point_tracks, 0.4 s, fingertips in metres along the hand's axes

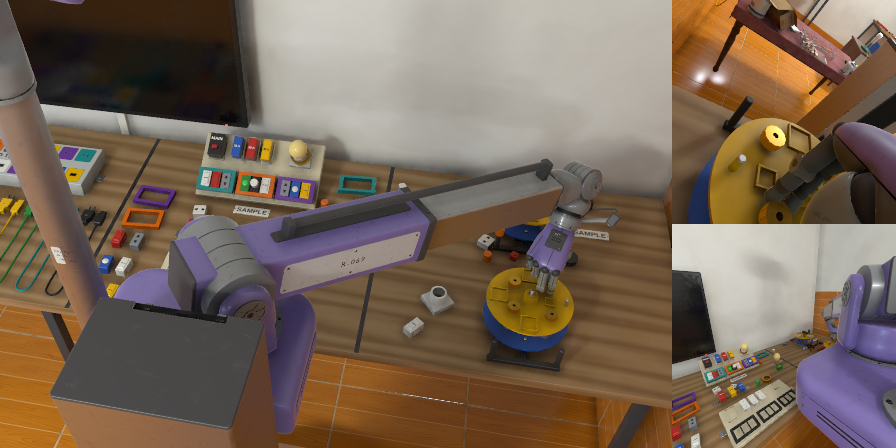R 448 127 1559, 2 69 72, -53 62 -58, 14, tips 9 33 121, 24 60 122, 7 63 123, -8 29 64, -17 31 56. Base. Camera 1312, 0 -69 -72
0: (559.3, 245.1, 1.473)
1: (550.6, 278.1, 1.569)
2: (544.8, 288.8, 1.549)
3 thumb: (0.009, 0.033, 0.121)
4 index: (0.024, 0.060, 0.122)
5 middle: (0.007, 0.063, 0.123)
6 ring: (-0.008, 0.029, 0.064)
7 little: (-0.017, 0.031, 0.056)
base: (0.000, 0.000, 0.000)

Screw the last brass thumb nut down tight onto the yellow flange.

0: (559.6, 244.6, 1.472)
1: (550.2, 280.2, 1.564)
2: (544.8, 285.7, 1.553)
3 thumb: (0.024, 0.063, 0.106)
4 index: (0.020, 0.044, 0.117)
5 middle: (0.005, 0.046, 0.115)
6 ring: (-0.009, 0.029, 0.063)
7 little: (-0.016, 0.031, 0.057)
